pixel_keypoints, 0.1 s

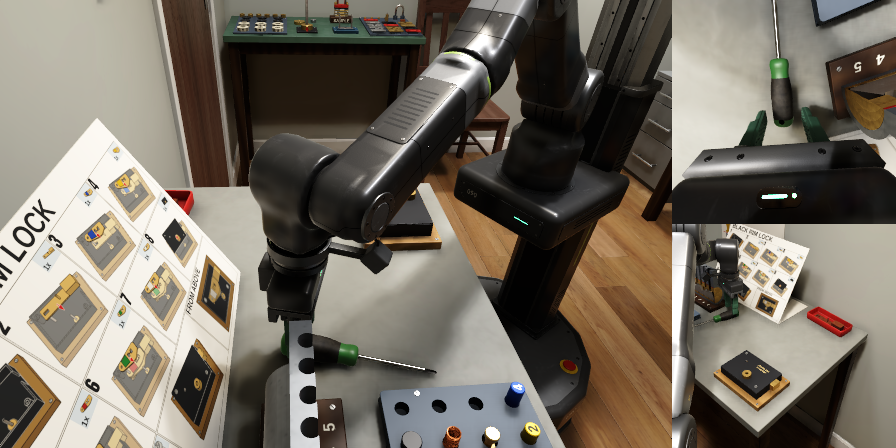R -44 137 571, -3 81 58, -16 57 -80, 50. Base. Camera 489, 3 -81 -58

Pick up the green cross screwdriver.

R463574529470647524458708527 B500500500
